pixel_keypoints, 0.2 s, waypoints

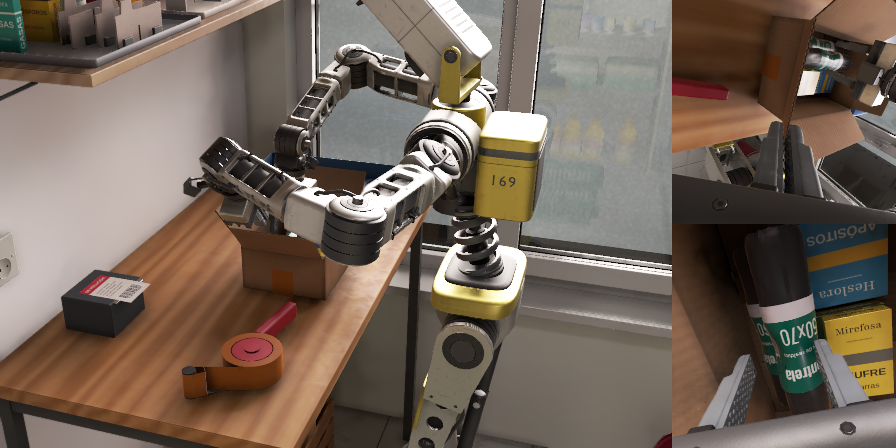R -108 10 1827, -7 90 44, 95 19 -24, 53. L -139 -12 1515, 21 44 87, 25 -89 39, 4. Base. Camera 873, 0 -91 -42

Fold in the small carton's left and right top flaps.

R455402497437475494468482497 L404443500427479501422500499 B500500500
